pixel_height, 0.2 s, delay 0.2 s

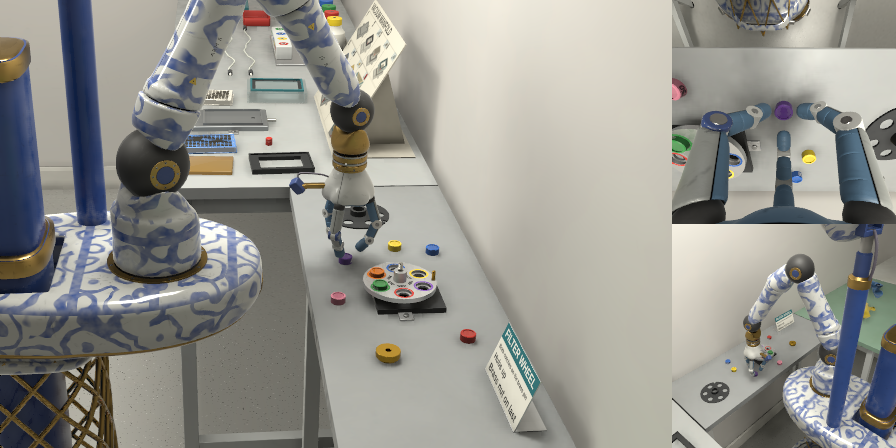R 48 780 1511, 0 100 0, 39 0 92, 35, tips 0 -25 146, 22 13 146, -22 12 146. Base. Camera 817, 2 44 90, 100 -4 0

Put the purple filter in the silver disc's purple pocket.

R344253017500500500499t500500500i499499500m500500500 B500500500
